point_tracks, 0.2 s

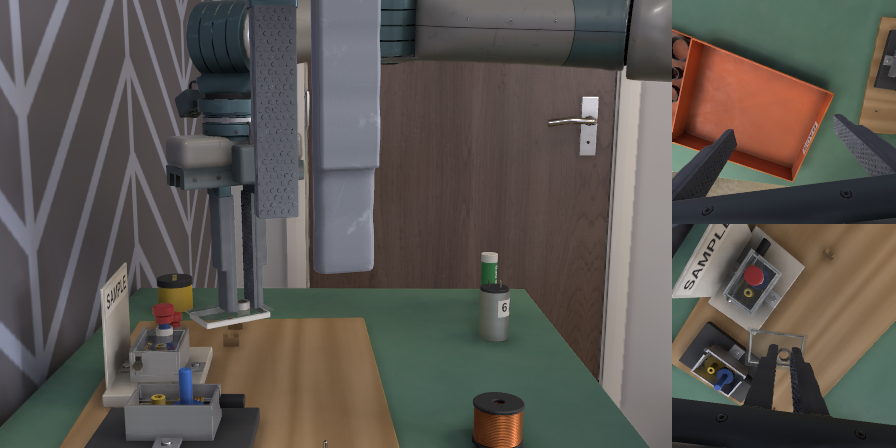R -97 74 826, 1 98 19, 85 -11 51, 17. L -16 -4 404, 0 98 18, -27 -17 95, 128. Base. Camera 338, 0 -98 -18
0: (235.7, 179.4, 0.803)
1: (223.1, 298.5, 0.816)
2: (256.2, 292.8, 0.835)
10: (300.7, -33.8, 0.383)
11: (274.4, 194.5, 0.475)
12: (345.4, 244.4, 0.334)
base: (0.000, 0.000, 0.000)

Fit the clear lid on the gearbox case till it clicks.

0: (203.0, 189.3, 0.736)
1: (191.6, 316.4, 0.756)
2: (224.0, 314.5, 0.761)
10: (300.7, -33.7, 0.382)
11: (274.5, 194.5, 0.474)
12: (345.6, 244.8, 0.334)
